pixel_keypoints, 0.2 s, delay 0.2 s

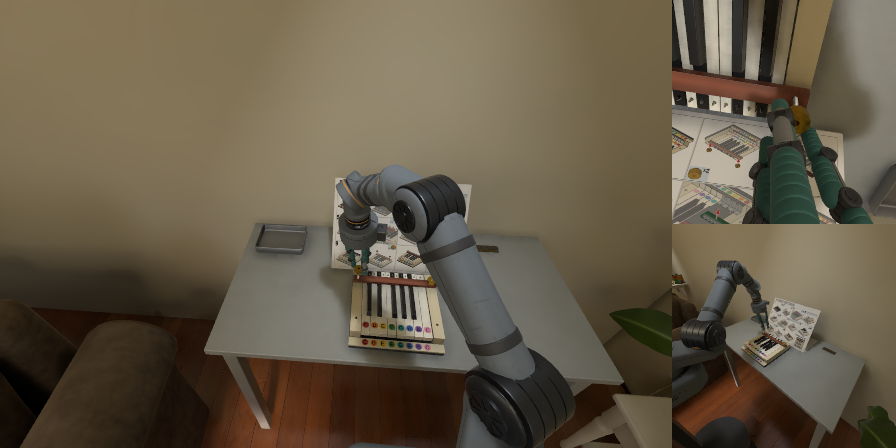R 75 121 908, 10 65 75, -69 59 -42, 31. Base. Camera 799, 0 -75 -67

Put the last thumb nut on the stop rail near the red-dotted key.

R522524505529554502520568507 B500500500
